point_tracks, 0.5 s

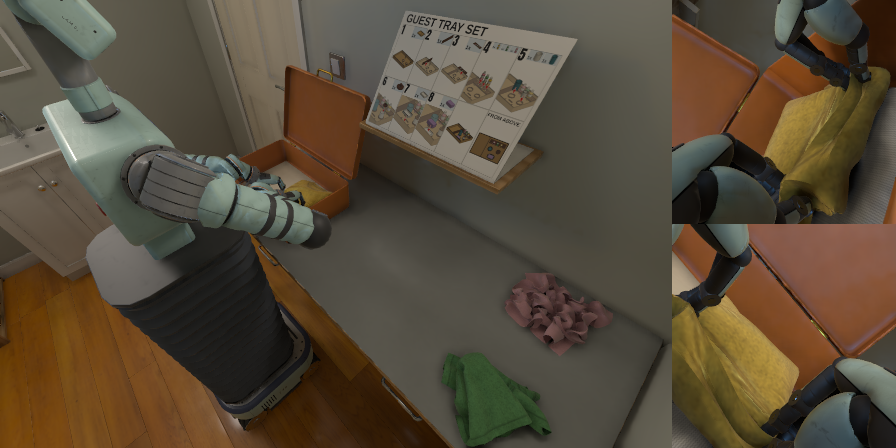R -136 -53 1116, 22 57 79, 68 -67 30, 1, tips 10 27 104, 18 39 104, 3 42 107. L -220 -115 1185, 22 58 79, -94 34 1, 0, tips 22 -37 102, 18 -50 106, 7 -45 104. Base. Camera 836, -7 -69 -72
0: (285.9, 186.1, 1.022)
1: (295.2, 210.2, 1.113)
2: (299.3, 206.4, 1.120)
3: (0.010, 0.027, 0.104)
4: (0.018, 0.039, 0.104)
5: (0.003, 0.042, 0.107)
10: (265.2, 170.7, 1.090)
11: (275.2, 193.8, 1.185)
12: (280.0, 192.0, 1.185)
13: (0.022, -0.037, 0.102)
14: (0.018, -0.050, 0.106)
15: (0.007, -0.045, 0.104)
base: (0.000, 0.000, 0.000)

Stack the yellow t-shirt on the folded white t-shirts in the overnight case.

0: (286.7, 188.5, 1.029)
1: (294.8, 213.0, 1.119)
2: (298.8, 209.5, 1.126)
3: (0.018, 0.068, 0.081)
4: (0.013, 0.014, 0.087)
5: (0.005, 0.024, 0.096)
10: (266.2, 173.0, 1.099)
11: (274.9, 196.5, 1.192)
12: (279.9, 194.8, 1.192)
13: (0.019, -0.067, 0.082)
14: (0.016, -0.021, 0.090)
15: (0.004, -0.034, 0.098)
